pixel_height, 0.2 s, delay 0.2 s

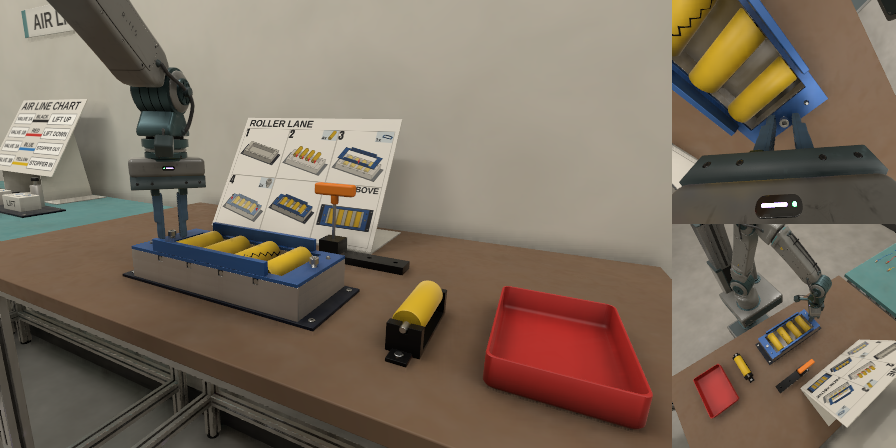R -274 171 638, 0 100 0, -89 0 -45, 23. Base. Camera 239, 1 24 97, 100 -2 0

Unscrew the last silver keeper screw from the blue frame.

R171229068500463500477 B500500500
